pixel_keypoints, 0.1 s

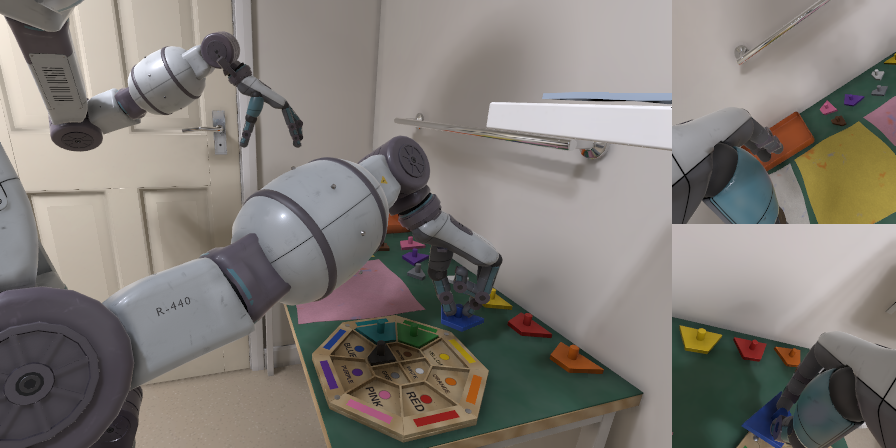R 200 134 615, 1 94 34, 98 6 -20, 0, tips 22 46 153, 24 73 154, 9 56 79. L -176 -225 1024, -3 95 31, -96 6 -28, 119, tips 21 14 152, 30 -130 154, 6 -130 154. Base. Camera 1128, 3 -95 -31

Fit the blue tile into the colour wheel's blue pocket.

R621521489604621492620622496t501510497i501491497m500499501 L434306500409375500460375500 B500500500
